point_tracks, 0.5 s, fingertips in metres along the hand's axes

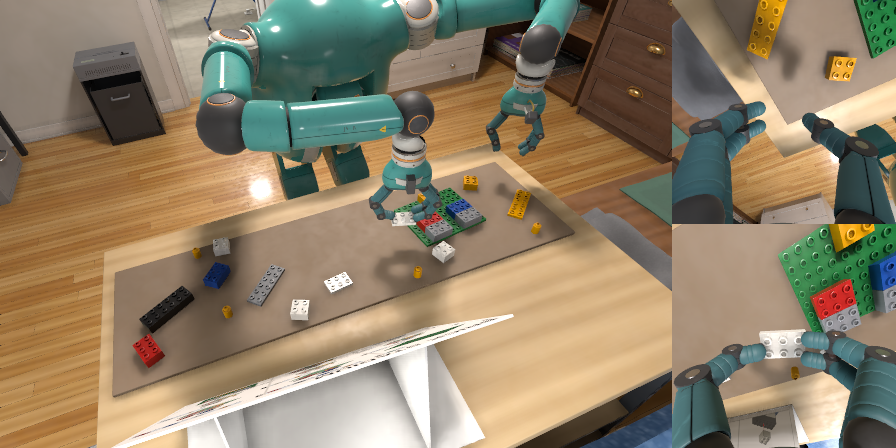R 137 -13 831, 6 71 70, 100 -7 -1, 34, tips 0 -27 129, 12 25 130, -12 24 130. L 409 -183 960, 5 71 70, -99 -8 15, 40, tips 0 29 146, 12 -28 147, -12 -28 147. Base. Camera 1436, -5 -71 -70
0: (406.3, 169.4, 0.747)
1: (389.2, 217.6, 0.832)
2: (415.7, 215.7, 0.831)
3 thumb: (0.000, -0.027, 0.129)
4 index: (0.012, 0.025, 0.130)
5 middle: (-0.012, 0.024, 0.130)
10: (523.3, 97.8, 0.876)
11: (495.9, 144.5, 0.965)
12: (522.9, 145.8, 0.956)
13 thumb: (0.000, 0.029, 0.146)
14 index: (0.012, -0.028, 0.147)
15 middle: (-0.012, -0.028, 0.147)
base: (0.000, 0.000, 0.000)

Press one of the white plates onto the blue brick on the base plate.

0: (457.3, 152.5, 0.792)
1: (441.5, 201.5, 0.872)
2: (457.2, 196.1, 0.881)
3 thumb: (0.000, -0.022, 0.127)
4 index: (0.012, 0.021, 0.129)
5 middle: (-0.012, 0.021, 0.129)
14 index: (0.012, -0.029, 0.146)
15 middle: (-0.012, -0.029, 0.147)
